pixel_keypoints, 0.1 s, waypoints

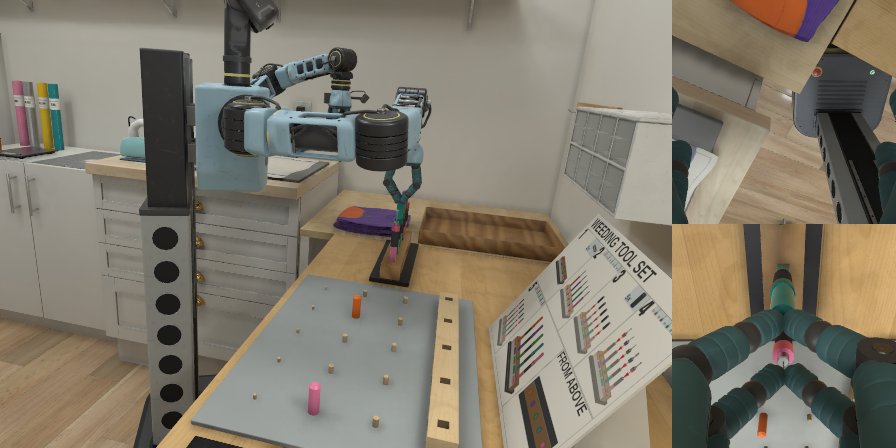R 158 -67 1146, -6 95 30, 97 13 -21, 0, tips 19 -7 131, 19 7 131, -19 7 131, -19 -7 131. L 5 -280 1478, -7 95 29, 21 30 -93, 112, tips 19 66 131, 19 -66 131, -19 -66 131, -19 66 131. Base. Camera 466, 6 -95 -29

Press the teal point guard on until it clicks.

R568390503559463503567465503t500510495i500484491m500483491r500518491 L503306500 B500500500
